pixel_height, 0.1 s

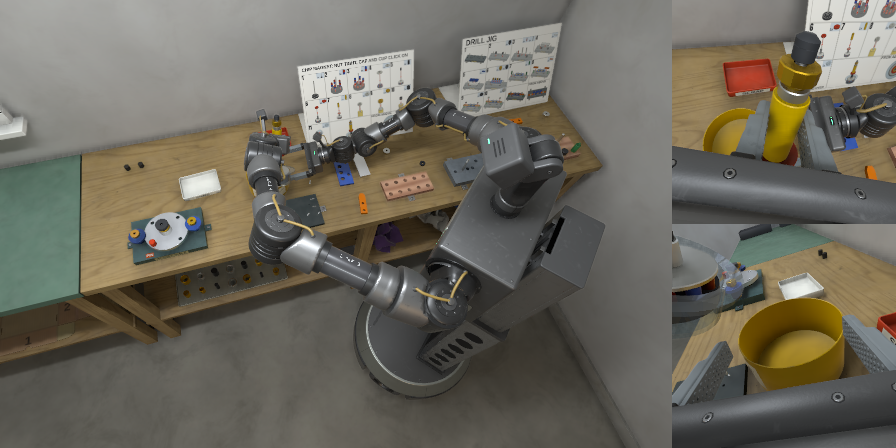R -126 1132 851, -96 21 -19, -19 1 98, 110. L -145 951 818, 9 64 77, 99 0 -11, 28. Base. Camera 1244, 4 88 48, 100 -4 0

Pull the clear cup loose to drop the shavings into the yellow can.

R286164112501500501500 L265139261500495500472 B500500500
